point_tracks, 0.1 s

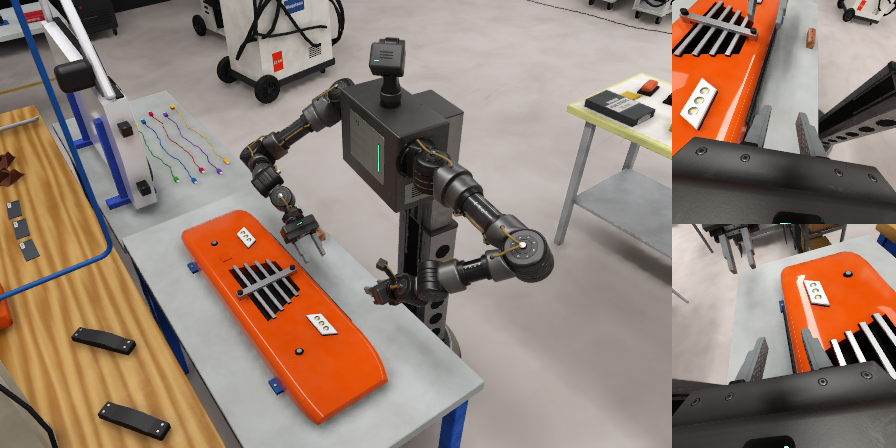R -68 98 1748, 48 85 -20, -83 38 -41, 47. L 112 182 1633, -42 5 91, 83 -38 41, 36. Base. Camera 1344, -4 -77 -63
0: (295.0, 221.6, 1.772)
1: (322.3, 250.2, 1.761)
2: (303.9, 258.9, 1.734)
10: (394.8, 288.0, 1.524)
11: (381.1, 281.8, 1.644)
12: (365.7, 290.0, 1.621)
base: (0.000, 0.000, 0.000)

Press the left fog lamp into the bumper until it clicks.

done
